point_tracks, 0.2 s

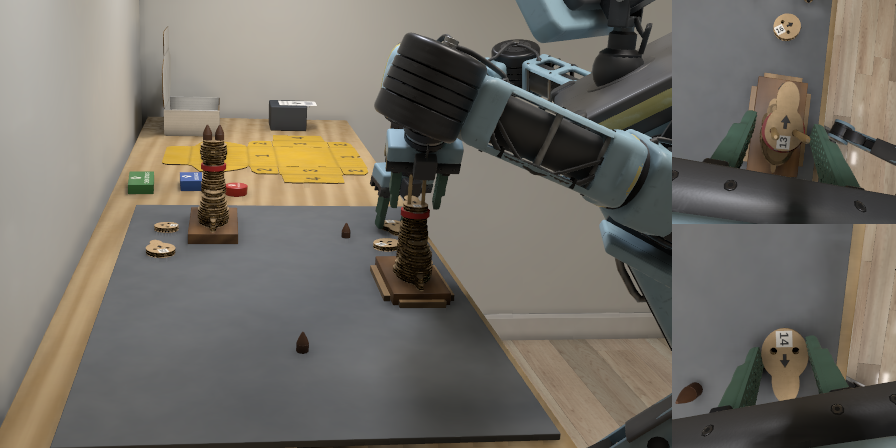R 110 -8 1688, -16 82 55, 91 -8 40, 45. L 125 -39 1366, -6 72 69, 100 3 5, 56. Base. Camera 515, 4 -95 -30
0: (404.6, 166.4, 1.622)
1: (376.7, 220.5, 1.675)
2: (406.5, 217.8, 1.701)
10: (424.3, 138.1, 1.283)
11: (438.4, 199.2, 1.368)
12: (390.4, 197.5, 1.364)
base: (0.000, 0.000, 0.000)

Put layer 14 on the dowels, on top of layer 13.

0: (406.6, 157.1, 1.610)
1: (379.7, 212.1, 1.662)
2: (404.5, 209.3, 1.688)
10: (423.9, 131.6, 1.262)
11: (442.2, 195.1, 1.346)
12: (384.5, 193.4, 1.340)
